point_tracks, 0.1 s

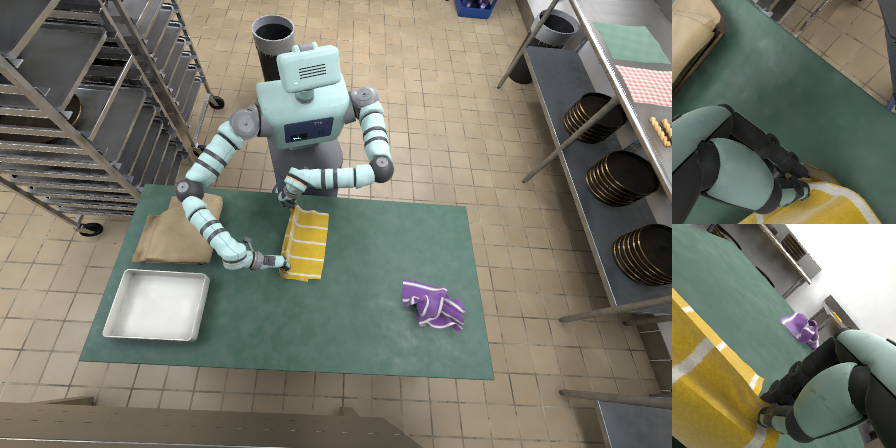R -184 157 1096, 28 42 86, 96 -9 -27, 0, tips 12 30 105, 18 39 105, 4 38 106. L -175 -79 1209, 28 42 86, 96 -9 -26, 0, tips 13 -32 105, 19 -42 105, 3 -40 105. Base. Camera 1147, 7 -43 -90
0: (269.4, 255.1, 0.993)
1: (282.2, 265.9, 1.099)
2: (287.2, 265.6, 1.094)
3: (0.012, 0.030, 0.105)
4: (0.018, 0.039, 0.105)
5: (0.004, 0.038, 0.106)
10: (278.6, 187.7, 1.105)
11: (294.0, 203.1, 1.206)
12: (289.4, 203.6, 1.211)
13: (0.013, -0.032, 0.105)
14: (0.019, -0.042, 0.105)
15: (0.003, -0.040, 0.105)
base: (0.000, 0.000, 0.000)

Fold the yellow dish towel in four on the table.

0: (275.5, 253.1, 0.973)
1: (288.1, 264.4, 1.079)
2: (293.2, 264.0, 1.074)
3: (0.015, 0.051, 0.096)
4: (0.016, 0.028, 0.099)
5: (0.004, 0.031, 0.102)
10: (284.2, 184.8, 1.085)
11: (299.4, 200.6, 1.186)
12: (294.8, 201.2, 1.192)
13: (0.015, -0.054, 0.096)
14: (0.016, -0.028, 0.098)
15: (0.004, -0.034, 0.102)
